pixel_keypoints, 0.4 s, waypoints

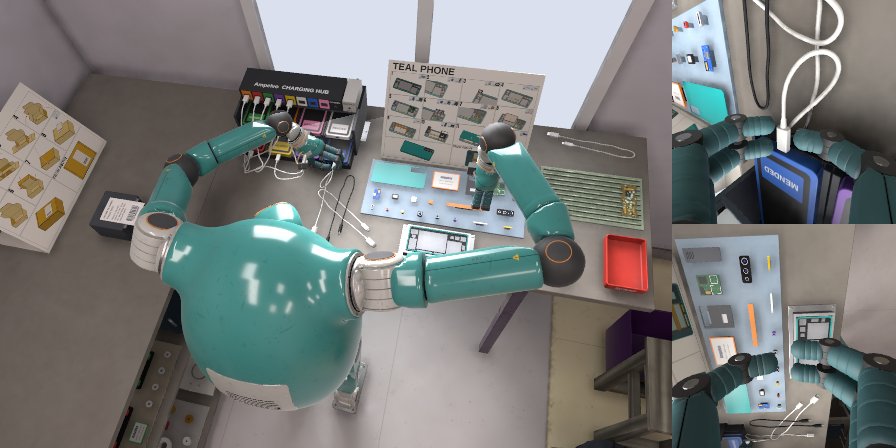R 362 -68 1310, 9 47 88, -21 87 -45, 11, tips 0 -14 129, 12 14 130, -12 13 130. L -4 -172 1595, 65 47 60, -71 10 70, 16, tips 0 17 129, 12 -16 130, -12 -17 131. Base. Camera 1348, -9 -47 -88

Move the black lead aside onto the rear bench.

R650418500643448501642468499t500500500i500500501m500500500 L471379498491414501503410498t500500500i500500500m500500499 B500500500
